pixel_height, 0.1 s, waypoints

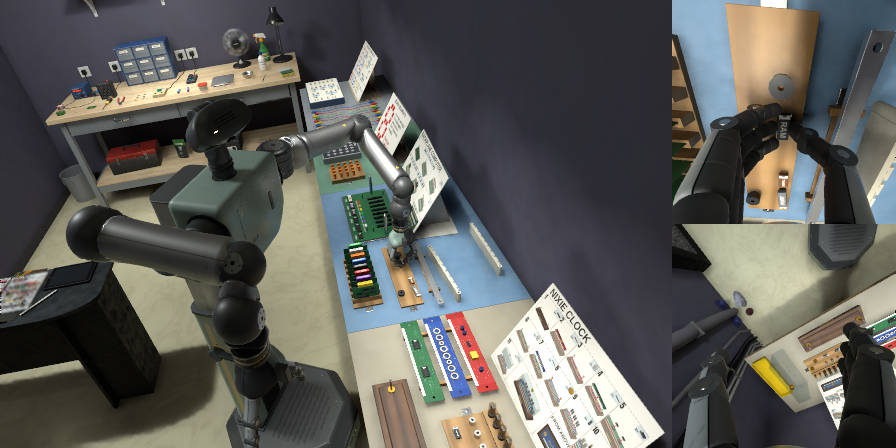R -212 737 473, 0 100 0, 34 0 94, 126, tips 0 -75 145, 23 74 147, 0 74 147, -23 74 147. L 96 1161 1304, -2 100 -1, 99 2 13, 10, tips 0 14 144, 23 -12 146, 0 -15 147, -23 -12 145. Base. Camera 1188, -8 59 80, 99 13 0

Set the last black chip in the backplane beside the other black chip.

R272405451 L402259026500500500501t500500499i500499500m500499500r500499500 B500500500
